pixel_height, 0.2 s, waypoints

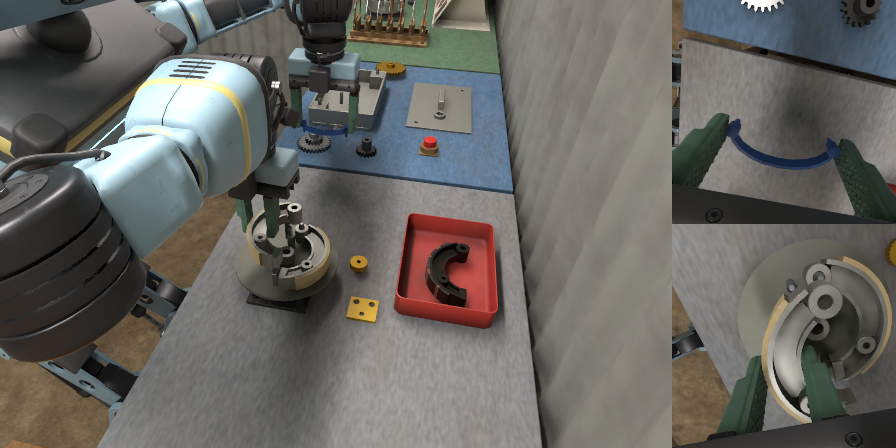R -103 444 506, 1 100 -2, 96 -1 -29, 27. L -16 417 754, 0 100 0, 98 0 -21, 86. Base. Camera 548, 1 66 75, 100 -1 0

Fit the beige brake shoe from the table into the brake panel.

R250219104500500500492 L324121131500500500494
